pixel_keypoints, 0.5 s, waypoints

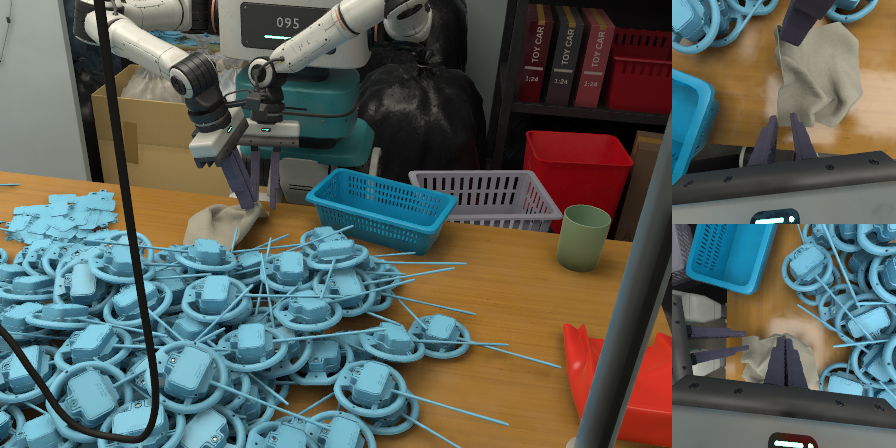R -164 -44 1333, 27 77 57, -28 63 -72, 2. L -146 -44 1462, -6 96 27, -100 -3 -9, 22. Camera 749, 3 -86 -52

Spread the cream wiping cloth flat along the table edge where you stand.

R388381500412458499409466502 L431391497
